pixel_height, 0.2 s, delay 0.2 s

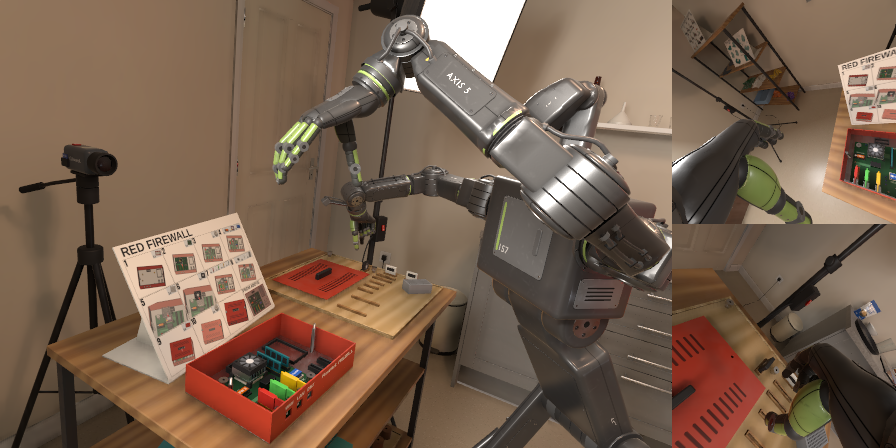R 130 424 1398, 16 99 -2, 32 -3 95, 33, tips 15 14 124, 15 80 125, 6 43 74, -10 40 66, -21 39 60. L -14 90 618, 0 100 0, 97 0 23, 96, tips 15 12 123, 21 -106 124, 4 -106 125, -13 -107 122, -28 -104 102. Base. Camera 568, 3 25 97, 99 -11 0

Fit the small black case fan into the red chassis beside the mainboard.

R365247107496521499501t500499500i500500500m500500500r500500500l500500500 L319176479 B500500500
